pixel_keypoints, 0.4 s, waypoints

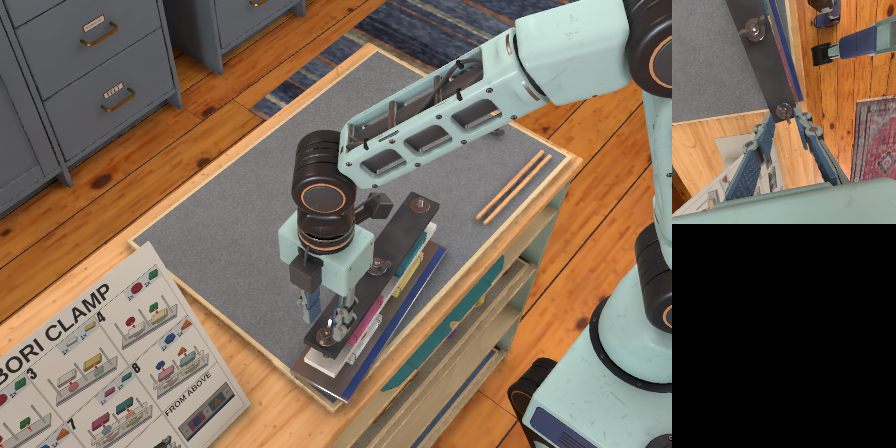R -12 120 1028, -1 61 79, 82 45 -35, 34. Base. Camera 1064, 0 -62 -79

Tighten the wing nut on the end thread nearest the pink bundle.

R489561505473624504507655504 B500500500
